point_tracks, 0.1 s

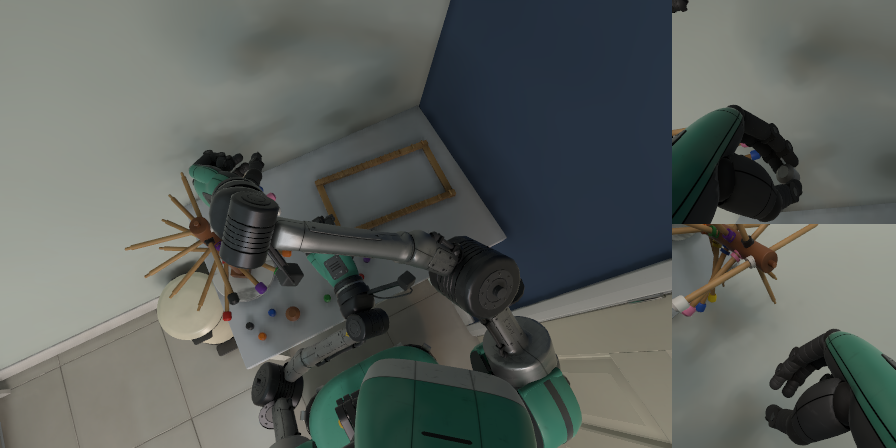R -135 -94 604, 21 -68 71, -87 20 44, 14, tips 15 32 125, 24 61 125, 6 61 125, -10 40 66, -22 39 59. L -8 5 831, -9 -50 86, 58 68 45, 11, tips 16 -33 124, 23 -59 125, 5 -60 125, -10 -43 56, -22 -42 51. Base. Camera 1079, -1 -34 -94
0: (213.0, 213.2, 0.519)
1: (255.1, 158.4, 0.596)
2: (237.9, 164.3, 0.611)
3: (0.015, 0.032, 0.125)
4: (0.024, 0.061, 0.125)
5: (0.006, 0.061, 0.125)
6: (-0.010, 0.040, 0.066)
7: (-0.022, 0.039, 0.059)
10: (336.4, 258.1, 0.727)
11: (335.4, 230.2, 0.838)
12: (326.7, 220.1, 0.823)
13: (0.016, -0.033, 0.124)
14: (0.023, -0.059, 0.125)
15: (0.005, -0.060, 0.125)
16: (-0.010, -0.043, 0.056)
17: (-0.022, -0.042, 0.051)
base: (0.000, 0.000, 0.000)

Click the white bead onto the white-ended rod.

0: (244.7, 209.1, 0.527)
1: (272.1, 157.6, 0.612)
2: (253.6, 164.4, 0.623)
3: (0.015, 0.033, 0.125)
4: (0.024, 0.062, 0.125)
7: (-0.021, 0.039, 0.059)
10: (322.7, 254.2, 0.696)
11: (327.0, 222.5, 0.802)
12: (320.7, 215.9, 0.794)
13: (0.016, -0.042, 0.121)
14: (0.022, -0.055, 0.124)
15: (0.005, -0.054, 0.122)
16: (-0.011, -0.043, 0.055)
base: (0.000, 0.000, 0.001)
